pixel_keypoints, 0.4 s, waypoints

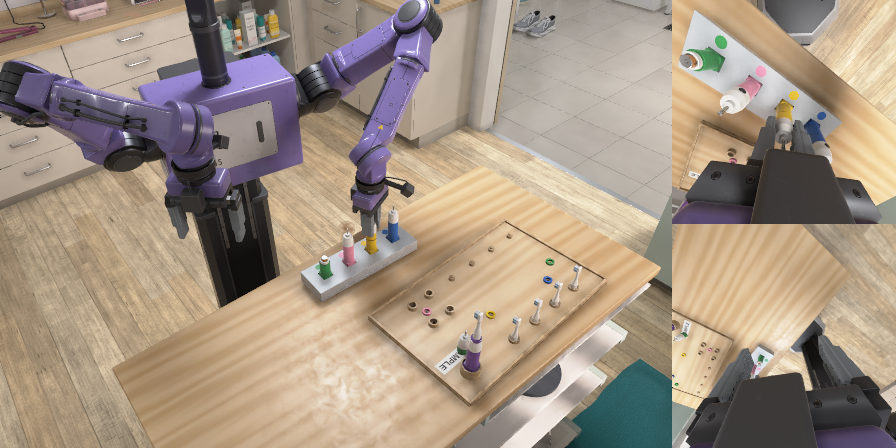R -221 12 981, 5 75 66, -99 -5 13, 94. L 86 8 1353, 5 76 65, 49 -59 64, 25. Base. Camera 1004, -5 -76 -65

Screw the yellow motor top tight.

R361427500 L533445501544496497524509504 B500500500
